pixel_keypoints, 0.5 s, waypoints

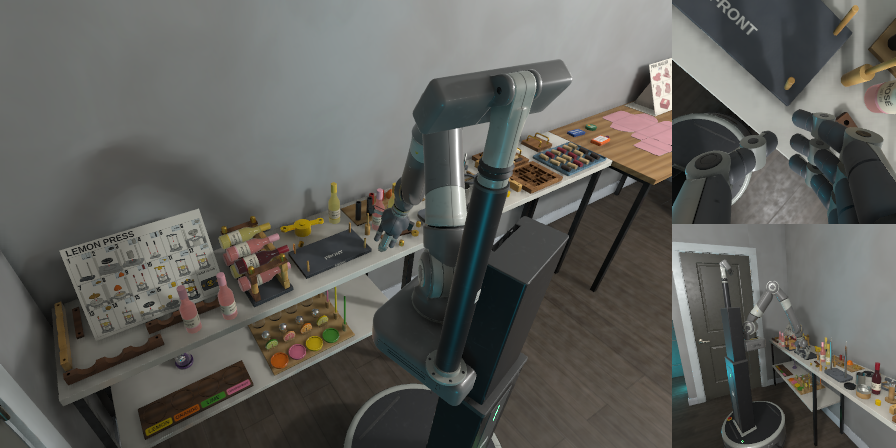R 177 72 1593, -23 65 72, 35 -64 69, 14, tips 0 -20 176, 30 18 178, 0 17 178, -30 18 178. Base. Camera 1906, -1 -79 -62

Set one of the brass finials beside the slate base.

R557490492545528490549516495t500500500i500500500m500499500r500500500
